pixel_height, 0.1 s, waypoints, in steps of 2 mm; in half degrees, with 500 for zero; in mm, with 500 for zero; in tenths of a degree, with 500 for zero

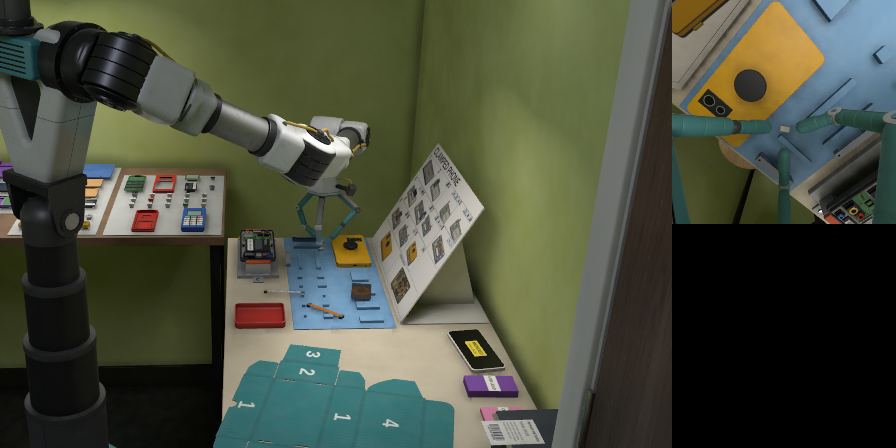R 6 865 1867, 2 100 -3, -93 1 -36, 33, tips 0 -23 168, 20 11 168, -20 12 167. Base. Camera 1677, 2 39 92, 100 -4 0

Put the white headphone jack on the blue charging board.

R322248405501531501501t500500499i500500499m499501499 B500500500
